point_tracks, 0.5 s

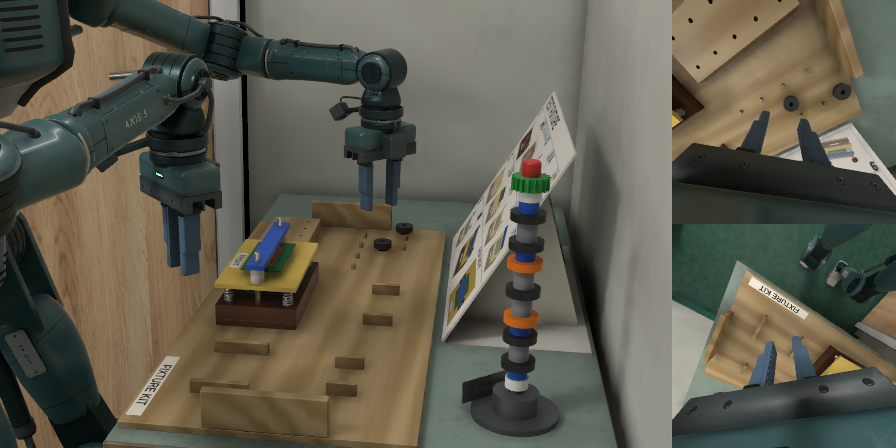R -177 42 1153, -1 95 32, -59 -26 76, 23. L 69 -39 1593, -1 95 31, 80 -18 57, 40. Base. Camera 557, 1 -95 -31
0: (177.5, 158.7, 1.115)
1: (191.0, 264.4, 1.137)
2: (173.2, 253.7, 1.169)
10: (379.9, 125.4, 1.556)
11: (392.5, 195.9, 1.610)
12: (363.3, 202.0, 1.576)
base: (0.000, 0.000, 0.000)

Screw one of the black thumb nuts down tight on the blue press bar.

0: (177.5, 158.8, 1.115)
1: (191.0, 264.5, 1.136)
2: (173.2, 253.8, 1.169)
10: (383.5, 154.6, 1.581)
11: (396.4, 222.9, 1.635)
12: (367.7, 229.8, 1.601)
